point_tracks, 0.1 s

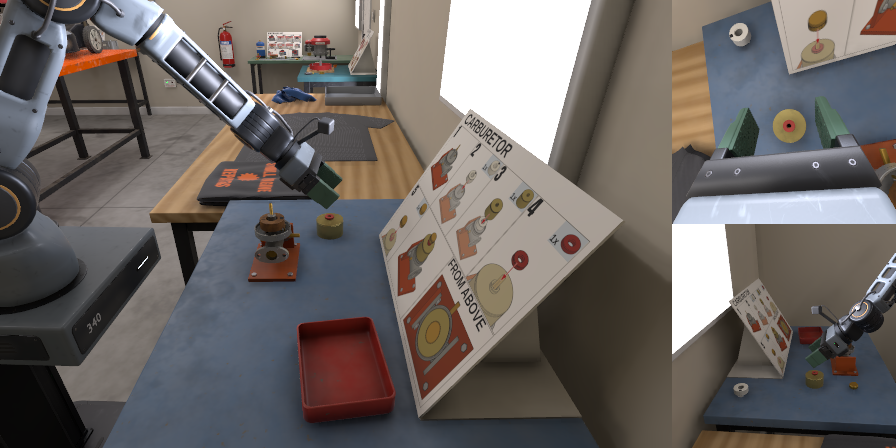R -11 -69 799, 75 60 27, -8 49 -87, 71. Camera 427, 0 -88 -48
0: (282.9, 149.9, 0.766)
1: (331.7, 180.0, 0.838)
2: (327.5, 198.8, 0.760)

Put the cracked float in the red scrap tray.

0: (273.3, 131.7, 0.736)
1: (325.2, 165.3, 0.804)
2: (318.6, 182.8, 0.728)
